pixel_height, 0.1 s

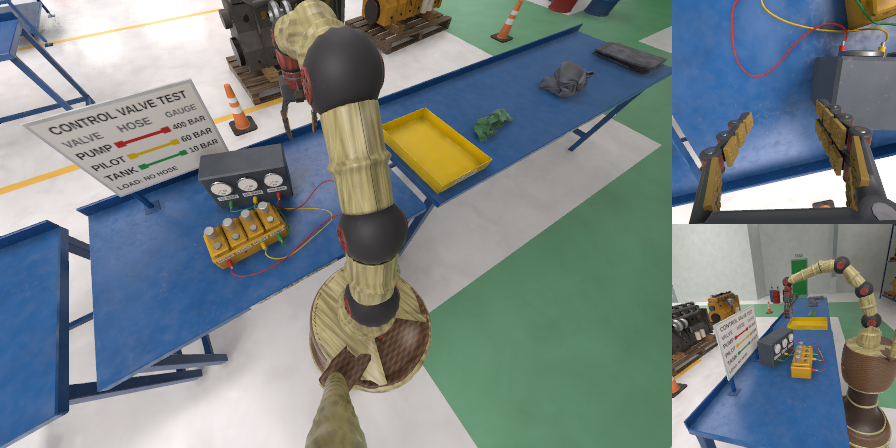R -123 538 707, 0 100 -1, -96 0 -29, 80. Base. Camera 823, 0 87 50, 100 0 0

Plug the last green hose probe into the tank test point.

done
